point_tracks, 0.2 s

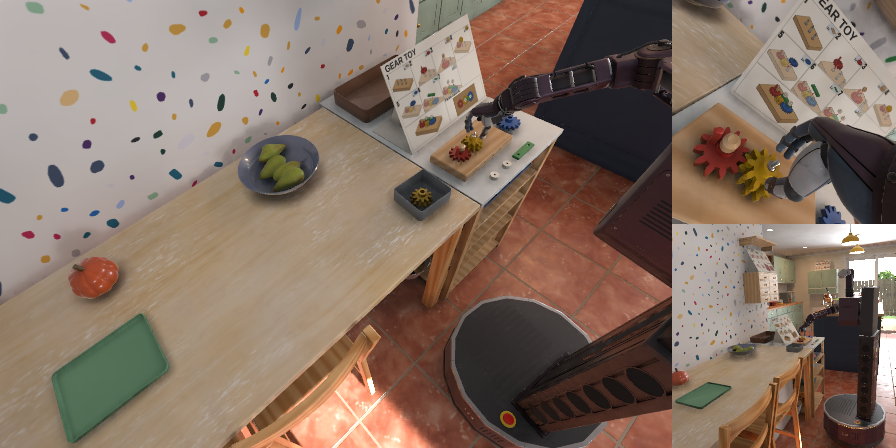R 441 -290 1044, 10 58 81, -56 -64 53, 33, tips 13 16 104, 21 62 106, 5 62 105, -9 36 48, -18 34 44. Base. Camera 809, -11 -58 -81
0: (485.0, 97.0, 0.946)
1: (481.7, 134.9, 1.029)
2: (468.6, 126.7, 1.058)
3: (0.013, 0.016, 0.104)
4: (0.021, 0.062, 0.106)
5: (0.005, 0.062, 0.105)
6: (-0.009, 0.036, 0.048)
7: (-0.018, 0.034, 0.044)
base: (0.000, 0.000, 0.000)

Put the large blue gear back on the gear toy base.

0: (492.6, 86.5, 0.933)
1: (489.2, 125.9, 1.016)
2: (474.4, 117.2, 1.046)
3: (0.013, 0.014, 0.104)
4: (0.019, 0.064, 0.105)
5: (0.005, 0.064, 0.105)
6: (-0.009, 0.034, 0.051)
7: (-0.017, 0.033, 0.048)
